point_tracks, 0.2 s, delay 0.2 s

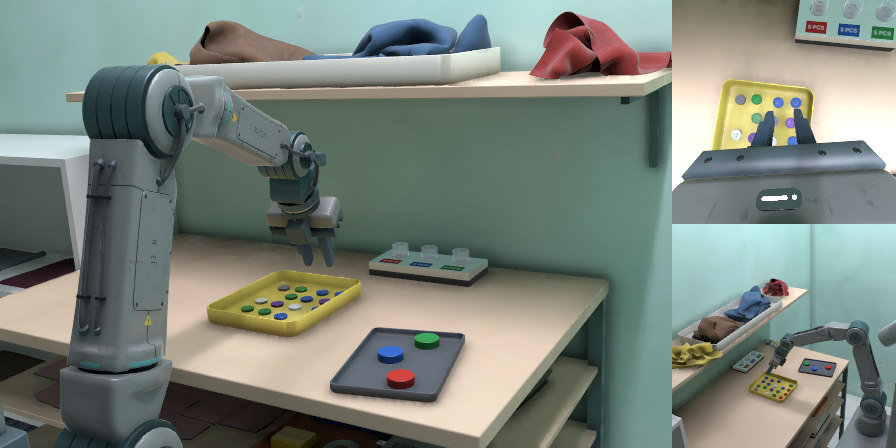R -29 57 1324, 22 72 66, 94 3 -34, 28. Base. Camera 451, -6 -97 -24
0: (299.8, 204.4, 1.245)
1: (304.6, 256.2, 1.332)
2: (331.0, 257.4, 1.316)
base: (0.000, 0.000, 0.000)

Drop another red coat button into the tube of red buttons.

0: (256.6, 231.4, 1.178)
1: (263.0, 284.8, 1.264)
2: (290.8, 285.7, 1.250)
